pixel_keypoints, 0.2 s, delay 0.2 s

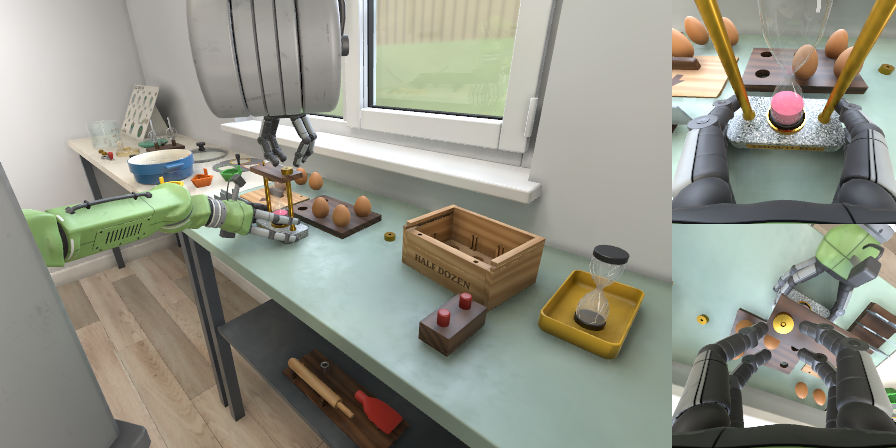R -102 -144 795, 4 91 42, -95 -9 30, 33, tips 18 -25 147, 18 25 147, -18 24 147, -18 -24 147. L -145 -7 872, 68 9 73, 68 28 -67, 102, tips 19 63 149, 18 -55 151, -18 -73 146, -18 79 144. Base. Camera 390, -4 -90 -43

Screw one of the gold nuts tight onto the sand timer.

R439316496455399522436405472t500500500i500501500m500500500r500501500 L395486500452504506428485494t500495501i500519501m500525506r500470508 B500500500
